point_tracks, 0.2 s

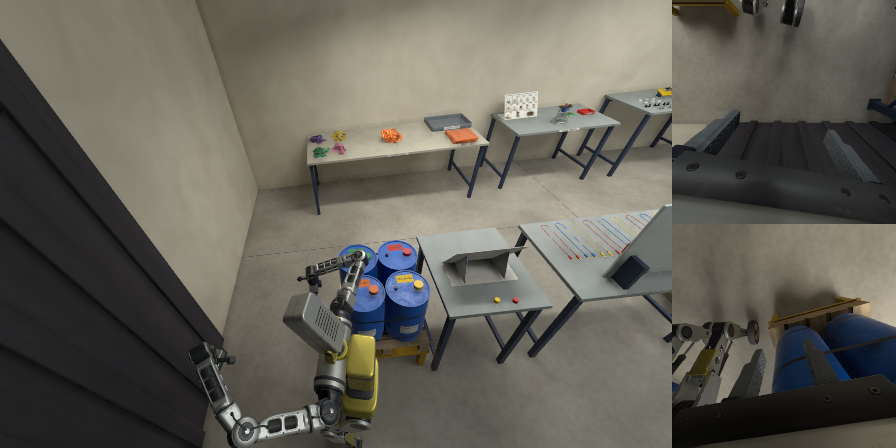R -120 427 1725, 10 74 66, -3 -66 75, 50. L -453 605 1112, 9 74 66, -15 67 -73, 110. Base. Camera 1532, -9 -74 -66
0: (312.5, 280.6, 1.645)
1: (315.4, 297.2, 1.699)
2: (315.6, 287.7, 1.751)
10: (209.3, 363.1, 1.032)
11: (213.2, 393.7, 1.064)
12: (228.0, 358.8, 1.159)
base: (0.000, 0.000, 0.000)

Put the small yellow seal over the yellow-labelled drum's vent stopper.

0: (312.5, 280.5, 1.646)
1: (315.4, 297.2, 1.700)
2: (315.7, 287.6, 1.752)
10: (209.4, 362.7, 1.033)
11: (213.2, 393.4, 1.065)
12: (228.1, 358.6, 1.159)
base: (-0.050, -0.002, 0.091)
